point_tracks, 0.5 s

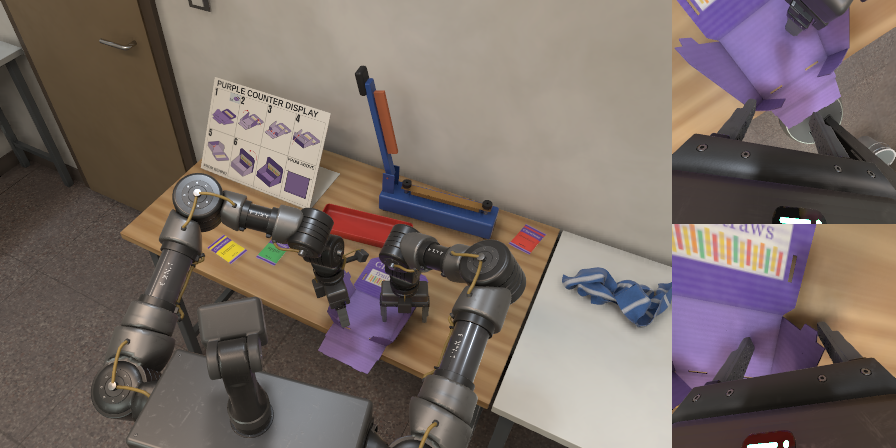R 173 235 1470, 8 69 72, 99 0 -11, 89. L 10 204 1395, 18 72 67, 26 62 -74, 75. Base. Camera 1244, -3 -69 -72
0: (403.6, 286.8, 1.384)
1: (381.8, 315.3, 1.476)
2: (425.1, 316.0, 1.464)
10: (329.8, 274.9, 1.315)
11: (344.5, 322.6, 1.360)
12: (334.2, 293.7, 1.430)
base: (0.000, 0.000, 0.000)

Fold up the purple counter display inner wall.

0: (402.6, 288.4, 1.389)
1: (381.7, 317.3, 1.481)
2: (425.0, 317.4, 1.468)
10: (321.1, 308.9, 1.309)
11: (332.0, 357.0, 1.361)
12: (311.2, 317.7, 1.434)
